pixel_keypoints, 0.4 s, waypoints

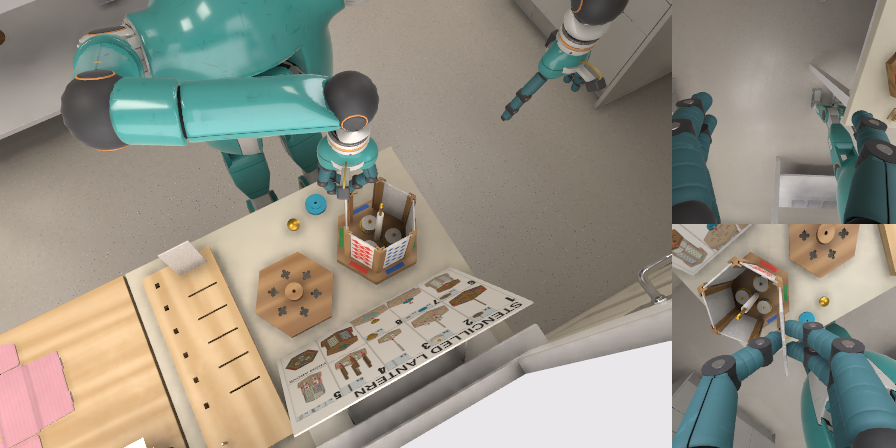R 17 -67 827, 0 37 93, -100 -4 1, 0, tips 0 -8 145, 12 7 147, -12 8 146. L 385 -239 916, 3 36 93, -88 45 -14, 126, tips 0 75 145, 12 -74 147, -12 -74 147. Base. Camera 1885, -3 -36 -93

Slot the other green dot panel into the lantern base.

R511424600t500508497i500493497m500495498 L729244500 B500500500
